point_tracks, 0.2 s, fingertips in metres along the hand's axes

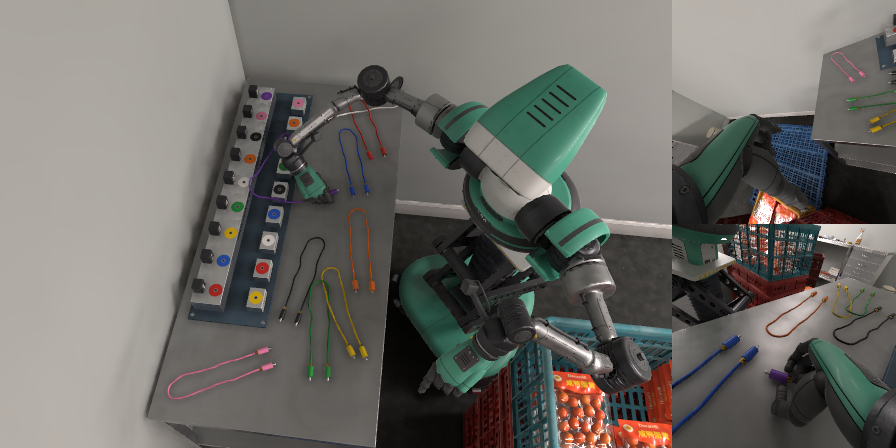R -19 -95 1709, 45 30 84, 38 79 -49, 12, tips 17 28 106, 17 66 107, 6 44 74, -10 40 66, -22 39 60. L 224 306 1090, 2 52 86, 86 -45 25, 72, tips 15 12 123, 16 -105 124, 6 -43 74, -10 -40 66, -22 -39 60. Base. Camera 1412, -2 -52 -86
0: (310.6, 179.4, 1.609)
1: (327.3, 189.6, 1.717)
2: (331.0, 197.1, 1.702)
3 thumb: (0.017, 0.028, 0.106)
4 index: (0.017, 0.066, 0.107)
5 middle: (0.006, 0.044, 0.074)
6 ring: (-0.010, 0.040, 0.066)
7 little: (-0.022, 0.039, 0.060)
10: (455.1, 355.4, 0.987)
11: (463.0, 361.9, 1.101)
12: (426.6, 385.1, 1.079)
13 thumb: (0.015, 0.012, 0.123)
14 index: (0.016, -0.105, 0.124)
15 middle: (0.006, -0.043, 0.074)
16 ring: (-0.010, -0.040, 0.066)
17 little: (-0.022, -0.039, 0.060)
base: (0.000, 0.000, 0.000)

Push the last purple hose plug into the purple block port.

0: (310.6, 179.3, 1.609)
1: (327.6, 190.2, 1.716)
2: (330.6, 196.4, 1.703)
3 thumb: (0.017, 0.033, 0.106)
4 index: (0.017, 0.061, 0.107)
5 middle: (0.006, 0.044, 0.073)
7 little: (-0.021, 0.039, 0.060)
10: (455.2, 355.4, 0.987)
11: (463.1, 361.9, 1.101)
12: (426.7, 385.1, 1.079)
14 index: (0.016, -0.106, 0.124)
16 ring: (-0.010, -0.040, 0.067)
17 little: (-0.021, -0.039, 0.060)
